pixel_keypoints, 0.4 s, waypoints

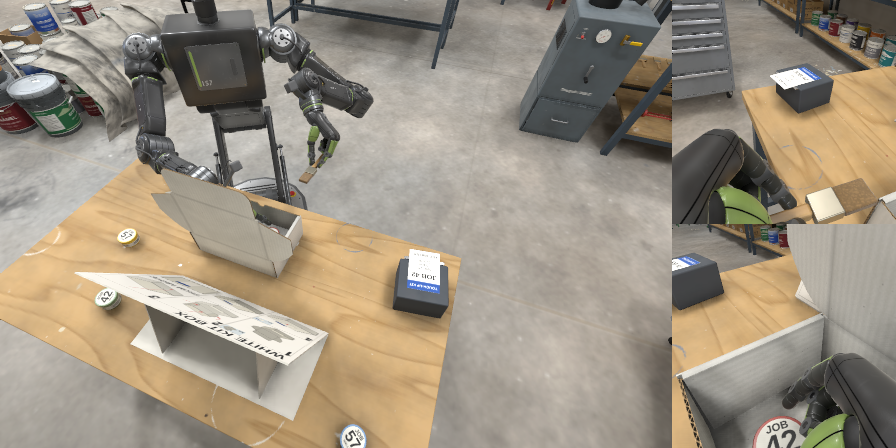R -186 23 908, 59 32 74, 32 74 -59, 39, tips 15 10 124, 15 83 125, 6 44 74, -10 40 66, -22 40 59. L -53 -174 910, -27 93 26, -90 -34 27, 2, tips 17 -34 125, 16 -55 125, 6 -45 63, -11 -43 56, -22 -42 51. Base. Camera 767, 1 -62 -78

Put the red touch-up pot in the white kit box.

R390455415427470425431494422t500499500i500500500m500500499r500500500l501499501 L492343500478405499483408501t502486496i502513495m500500500r500500500l500500500 B500500500
